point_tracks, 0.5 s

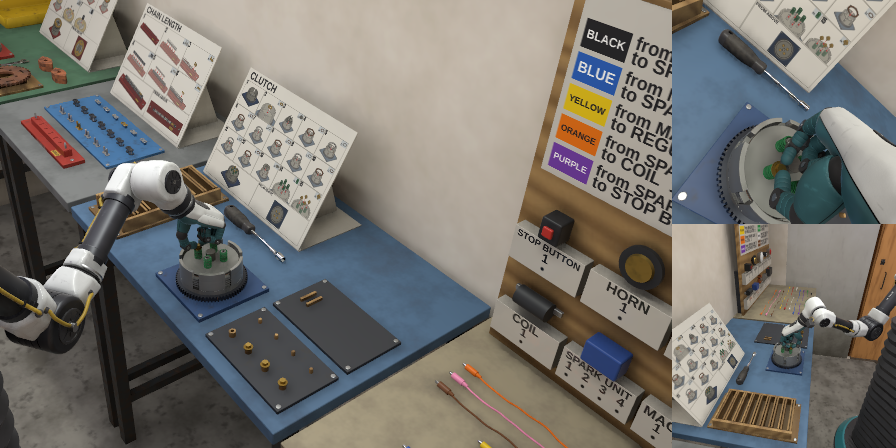R -281 51 1484, -13 84 53, 74 -27 62, 0, tips 17 35 106, 19 56 108, 6 44 66, -10 42 59, -22 41 53. Base. Camera 1852, 7 -82 -57
0: (200.2, 197.6, 1.420)
1: (194.0, 249.1, 1.477)
2: (202.5, 246.2, 1.490)
3: (0.017, 0.035, 0.106)
4: (0.019, 0.056, 0.108)
5: (0.006, 0.044, 0.066)
6: (-0.010, 0.042, 0.059)
7: (-0.022, 0.041, 0.053)
base: (0.000, 0.000, 0.000)

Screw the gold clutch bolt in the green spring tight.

0: (198.8, 200.0, 1.414)
1: (192.5, 246.6, 1.485)
2: (201.4, 249.5, 1.481)
3: (0.019, 0.046, 0.101)
4: (0.020, 0.046, 0.102)
5: (0.006, 0.045, 0.063)
6: (-0.010, 0.043, 0.056)
7: (-0.022, 0.041, 0.052)
